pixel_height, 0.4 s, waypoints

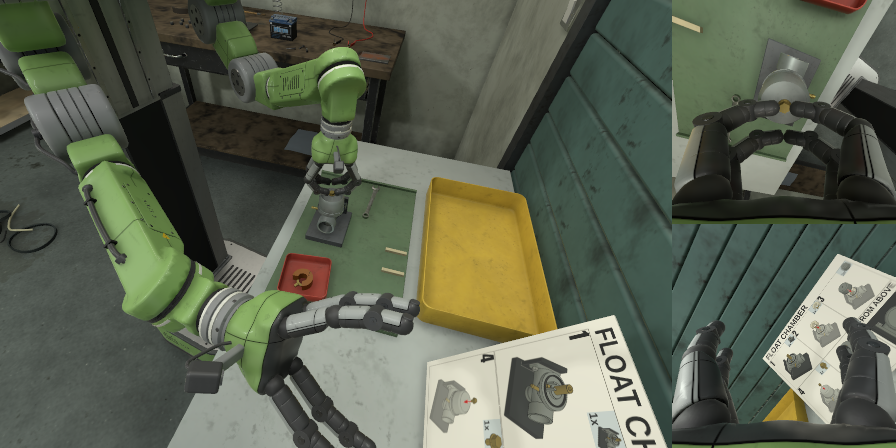R 56 298 86, 89 -11 -44, -18 80 -57, 126, tips 18 -74 147, 18 74 147, -18 74 147, -18 -74 147. L 21 473 556, 0 100 0, -100 0 -7, 9, tips 18 13 131, 18 -12 131, -18 -8 131, -18 8 131. Base. Camera 591, 5 72 69, 100 -7 0

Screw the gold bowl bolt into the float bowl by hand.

R377389293t500500500i500500500m500500500r500500500 L335190118500572500491t500490495i500514493m500512492r500488492 B500500500
